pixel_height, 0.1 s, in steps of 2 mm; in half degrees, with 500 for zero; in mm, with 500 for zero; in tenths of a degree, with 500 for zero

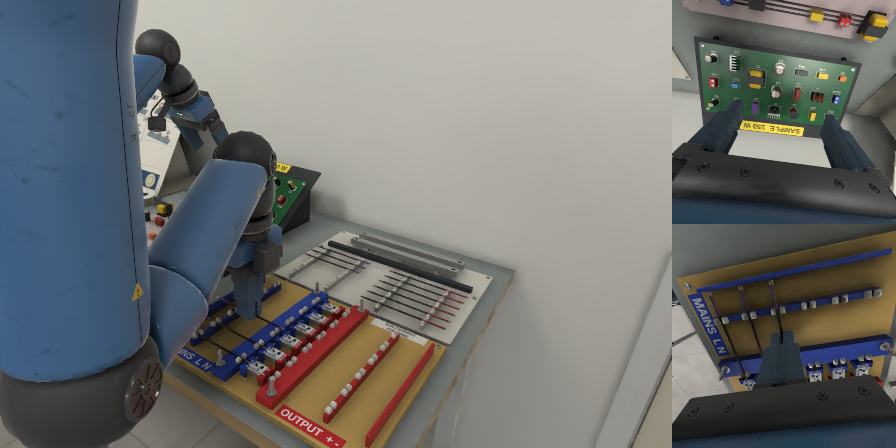R -109 376 542, 0 100 0, 54 0 84, 2. L -255 237 929, 27 87 42, -82 -3 57, 94. Base. Camera 1223, 2 40 92, 100 -5 0

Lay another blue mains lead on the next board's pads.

R248307423500500500498 L211147493 B500500500
